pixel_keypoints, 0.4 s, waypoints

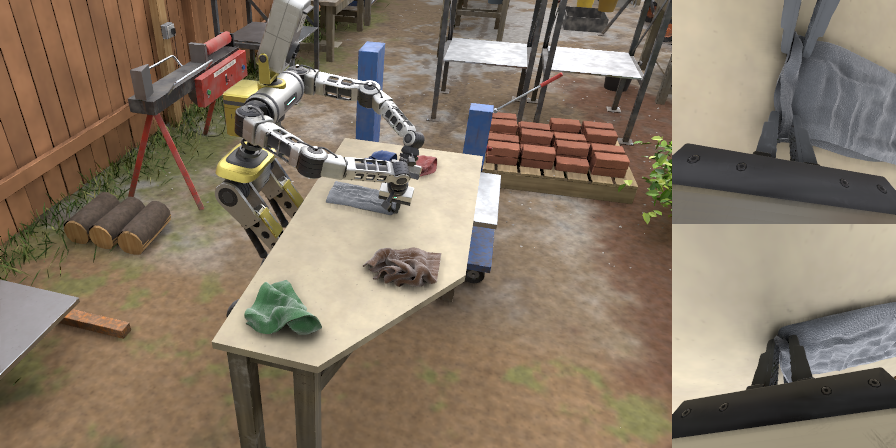R 203 -54 1914, -1 53 85, -96 -24 14, 15. L 230 -107 1993, -24 95 19, -94 -28 19, 15. Base. Camera 1803, 1 -83 -56

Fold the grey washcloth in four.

R558448501559478501551475500 L569409501556455501562457502 B500500500
